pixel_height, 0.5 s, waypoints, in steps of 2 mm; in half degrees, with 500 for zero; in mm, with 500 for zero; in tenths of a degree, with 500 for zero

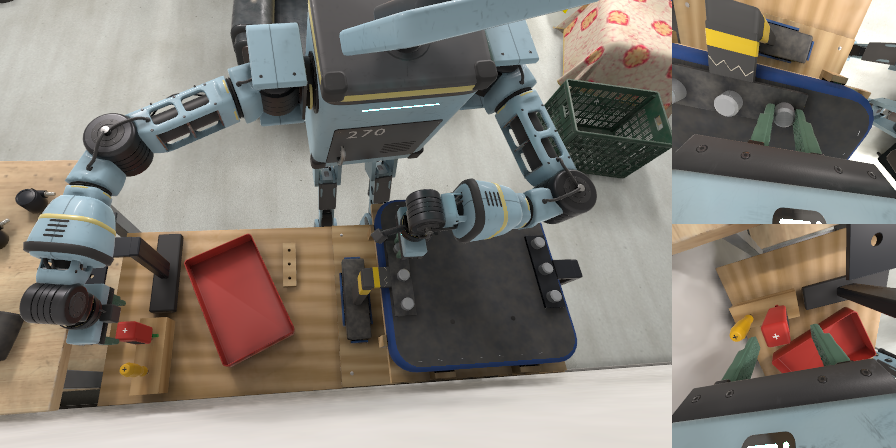R -423 857 123, 0 100 0, -5 0 100, 72. L 225 847 310, 0 100 0, -7 0 100, 27. Base. Camera 1836, 7 91 40, 100 -7 0

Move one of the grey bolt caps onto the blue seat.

L403242511500500500473 B500500500
